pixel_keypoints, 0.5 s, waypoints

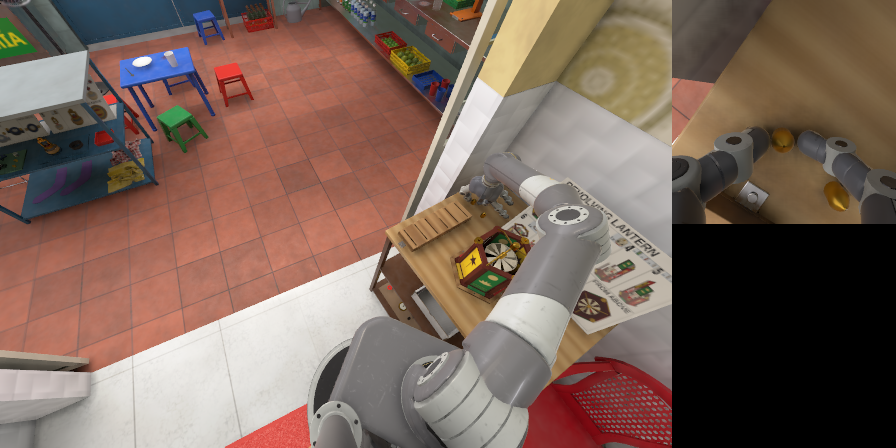R 585 -100 1105, 18 31 93, 88 37 -29, 22, tips 0 -24 175, 30 125 157, 0 21 178, -30 125 157. Base. Camera 925, -1 -51 -86

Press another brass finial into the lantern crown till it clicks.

R648441492636460490640462495t500513496i500496504m500481493r500496503 B500500500
